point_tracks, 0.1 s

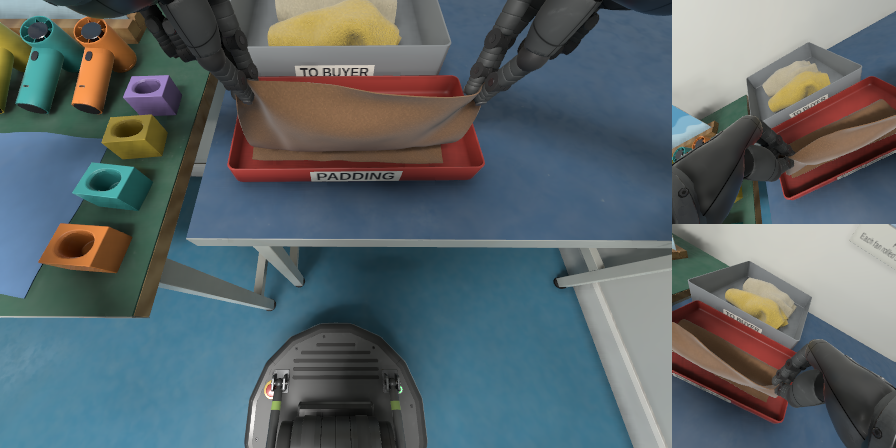R 154 -145 248, -21 38 90, -1 -92 39, 0, tips 14 39 125, 24 47 125, 7 48 125, -10 43 56, -22 42 51. L -97 -144 249, 21 38 90, 2 92 -39, 0, tips 16 -42 124, 24 -49 125, 6 -45 124, -10 -43 56, -22 -42 51. Base. Head 0 45. Camera 1086, 0 -39 -92
0: (639.1, -100.0, 0.140)
1: (484.8, 90.8, 0.244)
2: (480.0, 77.5, 0.252)
3: (0.014, 0.039, 0.125)
4: (0.024, 0.047, 0.125)
5: (0.007, 0.048, 0.125)
6: (-0.010, 0.043, 0.056)
7: (-0.022, 0.042, 0.051)
10: (128.6, -96.9, 0.140)
11: (241.1, 92.3, 0.245)
12: (243.7, 79.0, 0.252)
13: (0.016, -0.042, 0.124)
14: (0.024, -0.049, 0.125)
15: (0.006, -0.045, 0.124)
16: (-0.010, -0.043, 0.056)
17: (-0.022, -0.042, 0.051)
base: (0.000, 0.000, 0.000)
head: (-0.002, 0.784)

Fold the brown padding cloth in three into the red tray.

0: (623.4, -50.0, 0.148)
1: (480.5, 114.6, 0.252)
2: (475.9, 101.1, 0.260)
3: (0.020, 0.075, 0.106)
4: (0.018, 0.031, 0.116)
5: (0.004, 0.031, 0.115)
6: (-0.010, 0.044, 0.056)
7: (-0.021, 0.042, 0.051)
10: (139.4, -46.9, 0.148)
11: (244.0, 116.6, 0.252)
12: (246.5, 102.7, 0.260)
13: (0.021, -0.080, 0.102)
14: (0.017, -0.030, 0.116)
15: (0.004, -0.029, 0.113)
17: (-0.021, -0.041, 0.052)
